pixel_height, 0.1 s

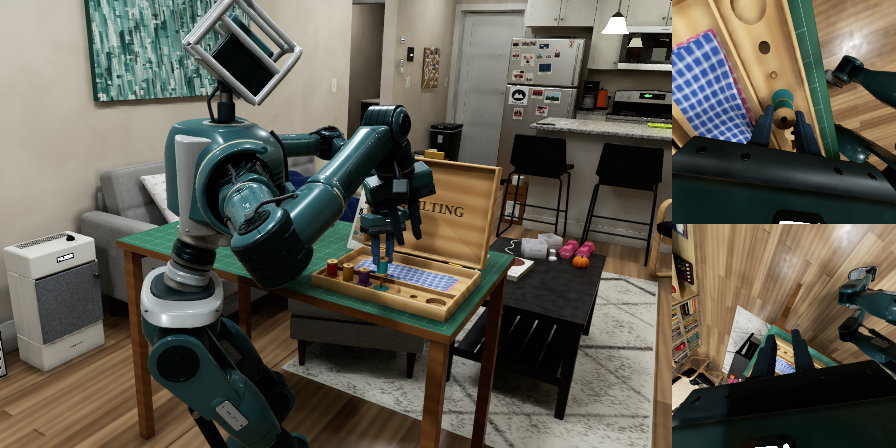R 138 295 911, 26 94 20, -94 30 -19, 22. L 137 489 1298, 4 100 -9, -88 -1 -47, 28. Base. Camera 594, 1 29 96, 100 -3 0

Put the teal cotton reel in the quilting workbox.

L382259102500500500491
